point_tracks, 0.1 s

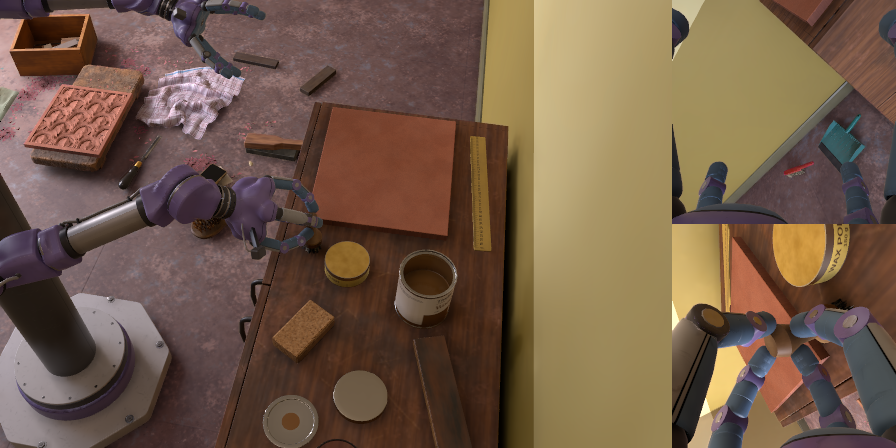R -57 -6 1357, 78 17 60, -60 -9 80, 28, tips 0 -24 179, 22 0 179, 0 24 179, -26 1 180. L -228 -446 1681, 91 41 10, -30 79 -54, 195, tips 0 110 179, 110 0 179, 0 -110 179, -110 0 179. Camera 1960, 1 -61 -79
0: (255.2, 208.8, 1.284)
1: (313.3, 221.0, 1.338)
2: (299.7, 219.0, 1.376)
3: (0.000, -0.024, 0.179)
4: (0.022, 0.000, 0.179)
5: (0.000, 0.024, 0.179)
6: (-0.026, 0.001, 0.180)
10: (197.1, 20.3, 1.668)
11: (225.6, 71.0, 1.622)
12: (257.9, 14.7, 1.739)
13: (0.000, 0.110, 0.179)
14: (0.110, 0.000, 0.179)
15: (0.000, -0.110, 0.179)
16: (-0.110, 0.000, 0.179)

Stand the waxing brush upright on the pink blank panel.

0: (257.7, 202.4, 1.278)
1: (313.7, 214.1, 1.338)
2: (304.2, 212.9, 1.364)
3: (0.000, -0.015, 0.175)
4: (0.012, 0.000, 0.174)
5: (0.000, 0.012, 0.173)
6: (-0.013, 0.000, 0.174)
10: (197.2, 20.3, 1.668)
11: (225.6, 71.0, 1.622)
12: (257.9, 14.7, 1.739)
